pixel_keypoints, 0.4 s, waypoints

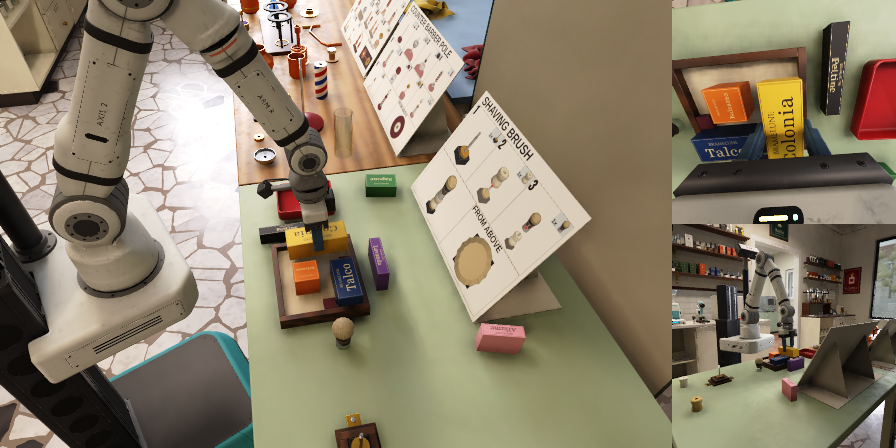R -42 25 1004, 6 70 71, -18 -69 70, 49. Base. Camera 1565, -1 -71 -71

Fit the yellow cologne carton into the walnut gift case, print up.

R474459505482535508478506501 B500500500
